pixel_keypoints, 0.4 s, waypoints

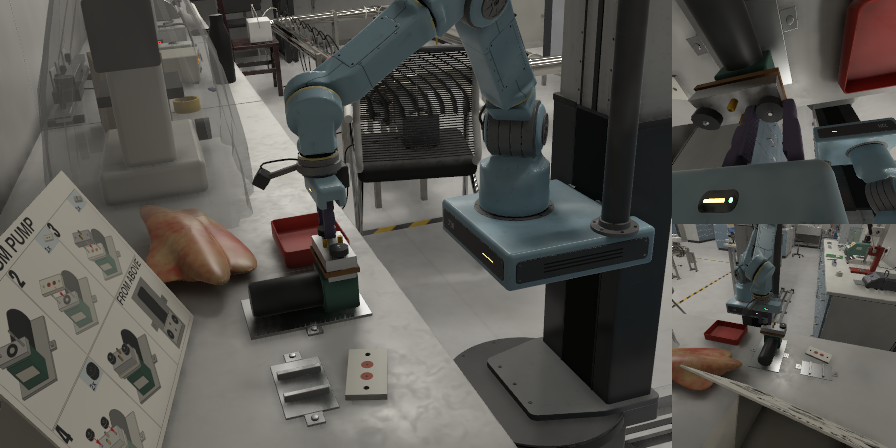R -18 -2 1144, 8 92 39, -24 -36 90, 28. Camera 570, -8 -91 -40

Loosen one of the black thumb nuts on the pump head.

R476392495488500509479497482
